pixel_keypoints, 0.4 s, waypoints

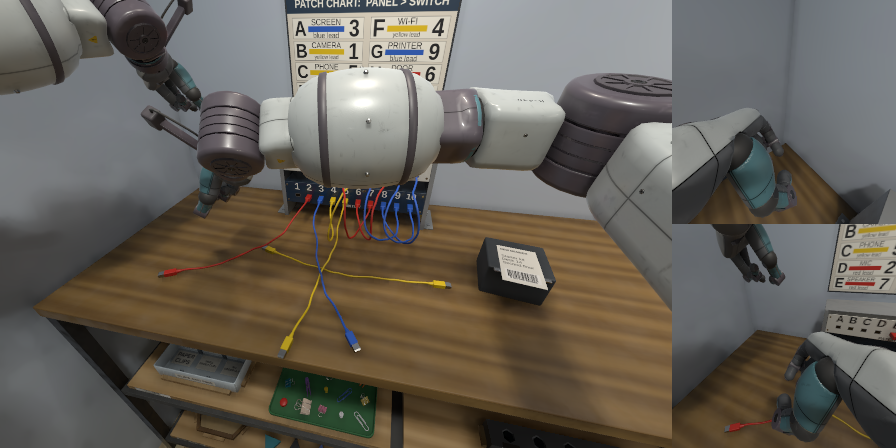R -254 -39 557, -53 67 52, 12 -55 83, 14, tips 24 34 133, 26 82 136, 9 54 93. L -324 -267 652, 33 43 84, 81 32 -48, 14, tips 24 -34 133, 26 -83 135, 8 -54 93. Base. Head -5 34. Camera 458, 0 -83 -56

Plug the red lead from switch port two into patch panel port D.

R350489595331556571336544559t500501500i500499500m500500500 L321264500370334497360331502t500501500i500500500m500500500 B500500500 E500500
